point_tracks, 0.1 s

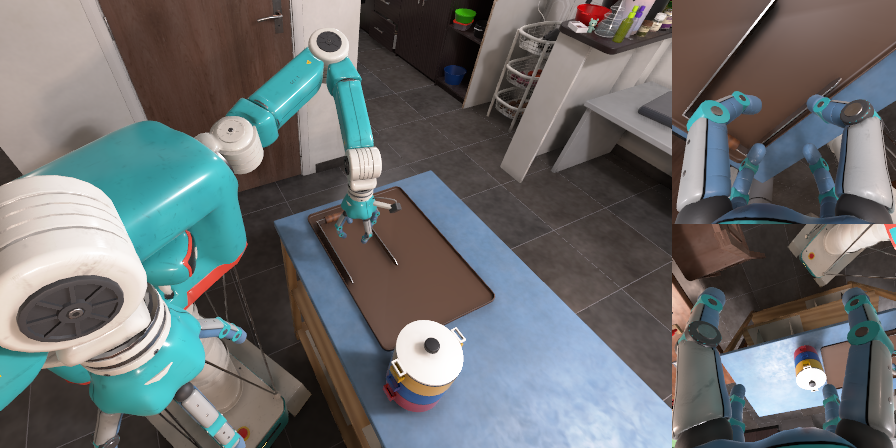R -148 162 348, -2 67 74, 59 -59 55, 126, tips 0 -73 123, 72 0 123, 0 72 123, -72 0 123. L 54 14 943, -2 67 74, 46 66 -59, 60, tips 0 37 124, 36 0 123, 0 -36 123, -37 0 123. Base. Camera 1632, 2 -67 -74
0: (130.7, 337.3, 0.259)
1: (109.8, 464.7, 0.308)
2: (237.1, 333.8, 0.388)
3: (0.000, -0.073, 0.123)
4: (0.072, 0.000, 0.123)
5: (0.000, 0.072, 0.123)
6: (-0.072, 0.000, 0.123)
10: (358.8, 194.4, 0.854)
11: (363.5, 238.9, 0.919)
12: (348.4, 218.2, 0.967)
13: (0.000, 0.037, 0.124)
14: (0.036, 0.000, 0.123)
15: (0.000, -0.036, 0.123)
16: (-0.037, 0.000, 0.123)
base: (0.000, 0.000, 0.000)

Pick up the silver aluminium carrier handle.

10: (353.7, 188.9, 0.883)
11: (360.6, 231.5, 0.950)
12: (342.2, 213.5, 0.993)
14: (0.037, 0.000, 0.123)
